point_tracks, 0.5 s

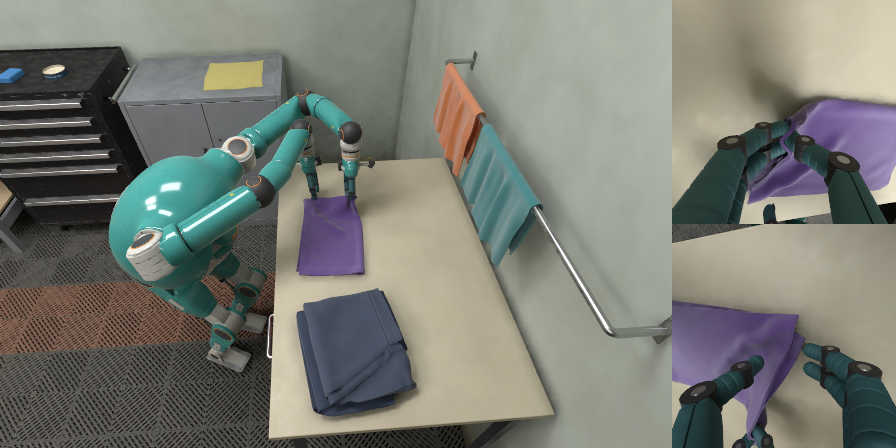R -80 -116 1382, 15 83 53, -8 -52 85, 42, tips 0 -31 145, 12 29 147, -12 29 147. L 52 -105 1345, 2 79 62, 8 61 -79, 0, tips 0 8 145, 12 -3 146, -12 -3 146. Base. Camera 1802, 0 -67 -74
0: (306.9, 160.8, 1.319)
1: (313.4, 195.1, 1.355)
2: (313.0, 187.3, 1.408)
3: (0.000, -0.031, 0.145)
4: (0.012, 0.029, 0.147)
5: (-0.012, 0.029, 0.147)
10: (349.6, 163.5, 1.271)
11: (349.9, 194.9, 1.337)
12: (349.3, 191.8, 1.353)
13: (0.000, 0.008, 0.145)
14: (0.012, -0.003, 0.146)
15: (-0.012, -0.003, 0.146)
base: (0.000, 0.000, 0.000)

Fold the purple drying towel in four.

0: (307.1, 166.3, 1.344)
1: (313.7, 199.6, 1.382)
2: (313.2, 192.1, 1.433)
3: (0.000, -0.030, 0.145)
4: (0.012, 0.028, 0.146)
5: (-0.012, 0.028, 0.146)
10: (349.7, 162.4, 1.264)
11: (350.0, 194.1, 1.330)
12: (349.4, 191.0, 1.346)
13: (0.000, -0.014, 0.132)
14: (0.012, 0.014, 0.137)
15: (-0.012, 0.013, 0.138)
